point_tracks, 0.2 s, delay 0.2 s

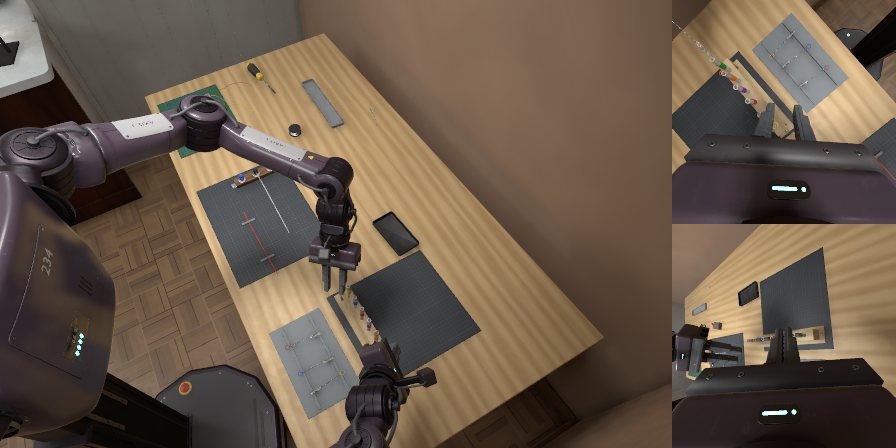R 118 259 885, 30 -16 94, 42 91 2, 1. L -3 150 1026, 0 87 49, -94 -16 29, 26. Base. Camera 1905, -5 -55 -83
0: (381.2, 378.6, 0.772)
1: (390.7, 344.7, 0.885)
2: (394.9, 353.8, 0.885)
10: (334.0, 243.0, 0.968)
11: (324.7, 284.1, 1.032)
12: (343.0, 288.0, 1.019)
base: (0.000, 0.000, 0.000)

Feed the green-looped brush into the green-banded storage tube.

0: (389.6, 375.9, 0.771)
1: (396.5, 344.5, 0.885)
2: (401.0, 353.3, 0.885)
10: (333.6, 242.5, 0.969)
11: (324.0, 281.7, 1.039)
12: (341.7, 286.7, 1.024)
